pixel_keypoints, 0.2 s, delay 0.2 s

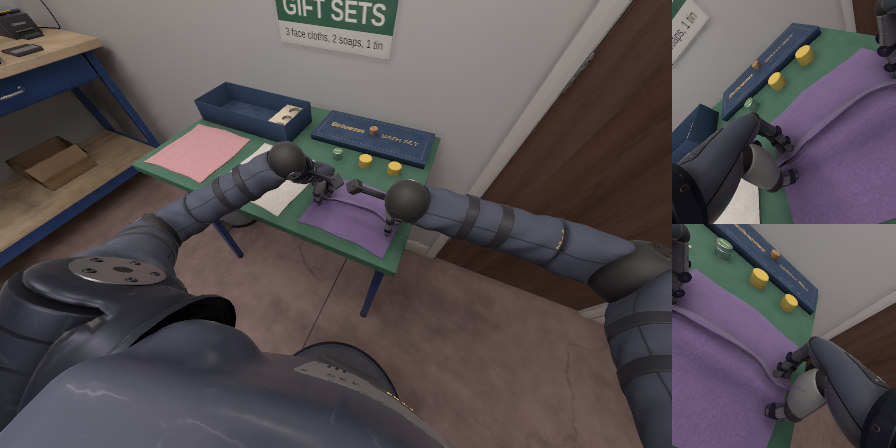R 150 -11 597, 0 57 82, 42 -75 51, 39, tips 15 4 125, 24 55 126, 7 63 126, -10 40 66, -22 39 59. L -33 -83 649, 0 57 82, -47 73 -50, 26, tips 14 -20 125, 24 -58 126, 7 -65 126, -10 -40 66, -21 -39 60. Base. Camera 496, 0 -58 -81

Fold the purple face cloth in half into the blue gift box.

R565448502551506504557485497t500497500i499498500m500491499r500500500l500500500 L485410504485463510489453496t500496499i500501499m499510499r500499500l501500500 B500500500
